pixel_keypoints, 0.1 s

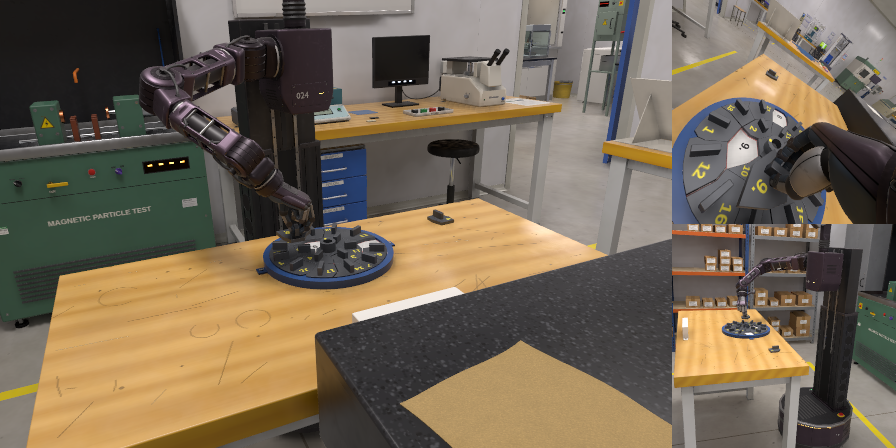R -87 9 1110, 2 89 45, 99 -9 14, 6, tips 13 30 104, 20 48 105, 5 48 105, -9 35 47, -18 35 43. Base. Camera 497, -3 -93 -36

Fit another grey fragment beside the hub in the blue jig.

R469422531466496529474495532t502511497i499494498m500495498r500500500l500500500
